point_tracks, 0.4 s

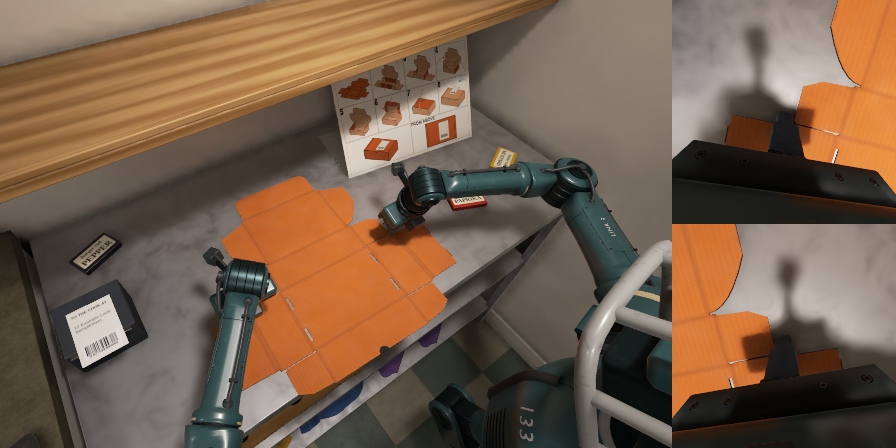R 136 3 940, -18 36 92, 84 -43 33, 0. L -190 167 793, -24 38 89, 82 -41 40, 0. Base. Camera 751, 4 -62 -79
0: (409.0, 204.3, 0.830)
1: (388.0, 226.0, 0.937)
2: (394.6, 222.4, 0.944)
10: (243.2, 292.0, 0.686)
11: (245.9, 302.9, 0.797)
12: (236.8, 307.7, 0.789)
base: (0.000, 0.000, 0.000)

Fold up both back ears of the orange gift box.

0: (405.3, 202.2, 0.835)
1: (386.5, 225.9, 0.941)
2: (393.2, 222.2, 0.947)
10: (242.2, 287.6, 0.694)
11: (245.9, 302.2, 0.803)
12: (236.8, 307.0, 0.795)
